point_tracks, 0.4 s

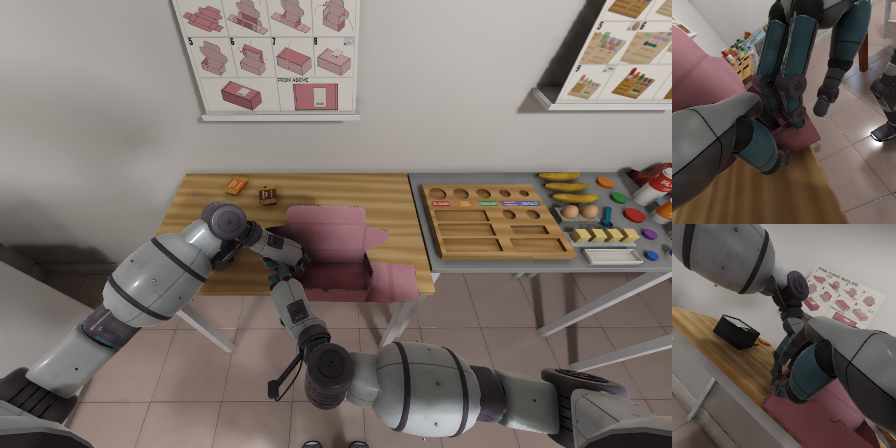R -130 167 676, -27 1 96, -32 -94 -8, 31, tips 21 33 153, 30 84 155, 6 84 155. L -129 141 767, 4 62 78, -100 3 2, 4, tips 20 -45 152, 30 -69 154, 5 -70 152. Base. Head 0 52. Camera 719, 0 -62 -79
0: (287.7, 303.3, 0.561)
1: (286.3, 299.4, 0.678)
2: (279.5, 280.7, 0.674)
3: (0.021, 0.033, 0.153)
4: (0.030, 0.084, 0.155)
5: (0.006, 0.084, 0.155)
10: (281.4, 249.8, 0.673)
11: (285.3, 273.0, 0.767)
12: (293.8, 272.8, 0.766)
13: (0.020, -0.045, 0.152)
14: (0.030, -0.069, 0.154)
15: (0.005, -0.070, 0.152)
base: (0.000, 0.000, 0.000)
head: (0.000, 0.907)

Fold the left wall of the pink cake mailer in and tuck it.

0: (288.7, 306.8, 0.575)
1: (287.2, 302.4, 0.693)
2: (280.5, 284.2, 0.689)
4: (0.030, 0.083, 0.154)
5: (0.006, 0.083, 0.154)
10: (281.3, 251.1, 0.676)
11: (285.8, 274.1, 0.770)
12: (293.0, 273.9, 0.770)
13: (0.020, -0.053, 0.150)
14: (0.030, -0.063, 0.152)
15: (0.006, -0.063, 0.149)
head: (-0.002, 0.908)
